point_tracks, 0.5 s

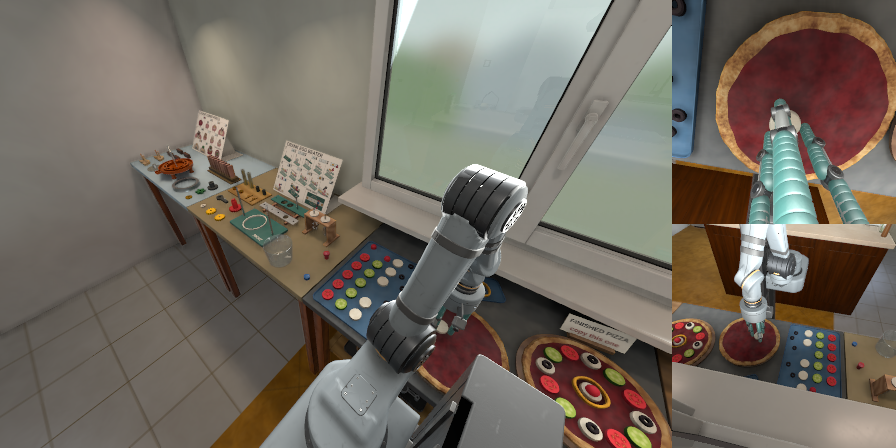R 317 304 730, -1 78 63, 93 -23 30, 42. Base. Camera 761, 0 -78 -63
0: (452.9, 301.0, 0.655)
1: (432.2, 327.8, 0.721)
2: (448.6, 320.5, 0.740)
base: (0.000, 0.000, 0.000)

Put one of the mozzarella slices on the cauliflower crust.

0: (467.4, 316.5, 0.646)
1: (445.5, 342.3, 0.711)
2: (461.6, 334.6, 0.729)
